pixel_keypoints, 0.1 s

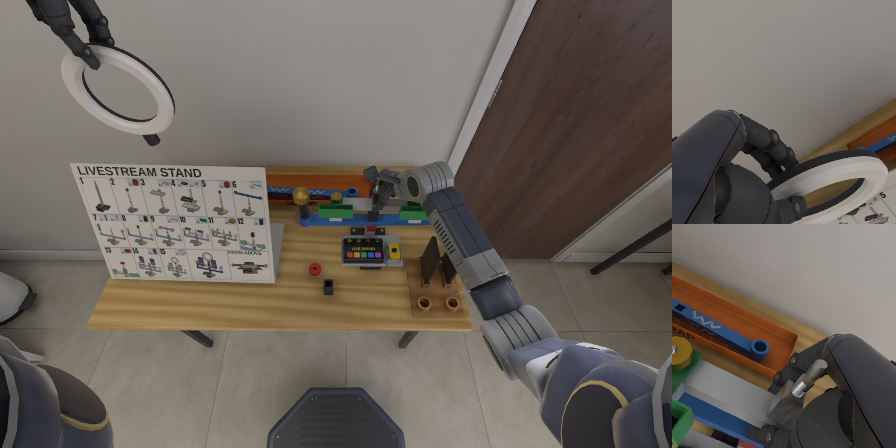R 104 -59 786, -28 56 78, 2 -81 58, 20, tips 17 25 124, 25 60 125, 7 60 125, -10 43 56, -22 42 51. L -363 -258 452, 0 57 82, 1 82 -57, 16, tips 16 -30 125, 25 -61 126, 6 -61 125, -10 -43 56, -22 -42 51. Base. Head 0 55. Camera 804, 0 -57 -82

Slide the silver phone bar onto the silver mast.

R558418500539471505538460495t502518495i498492498m499493497r500499500l500500500 L194113499257249509264238490t505470488i496518493m499510496r500501500l501500500 B500500500
